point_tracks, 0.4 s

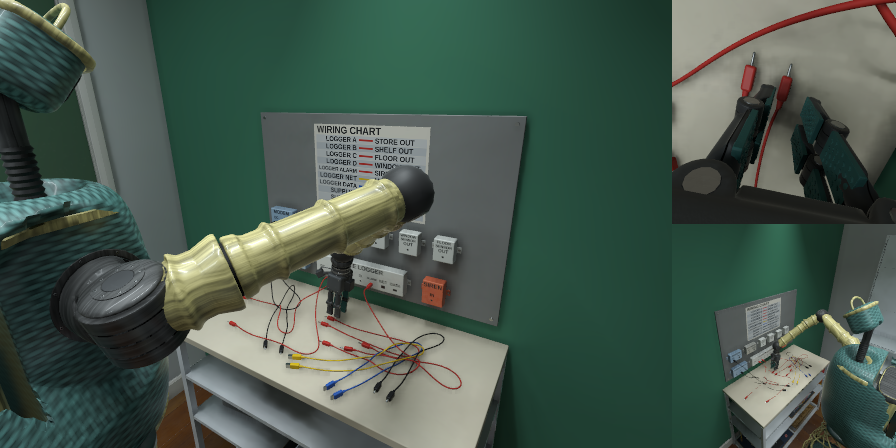R 3 291 1308, -8 91 40, 54 -30 79, 29. Camera 766, -2 -94 -34
0: (339.0, 277.5, 1.260)
1: (332.2, 310.5, 1.289)
2: (339.7, 303.9, 1.327)

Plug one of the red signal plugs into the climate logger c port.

0: (338.7, 283.2, 1.263)
1: (332.5, 315.5, 1.295)
2: (339.0, 309.8, 1.328)
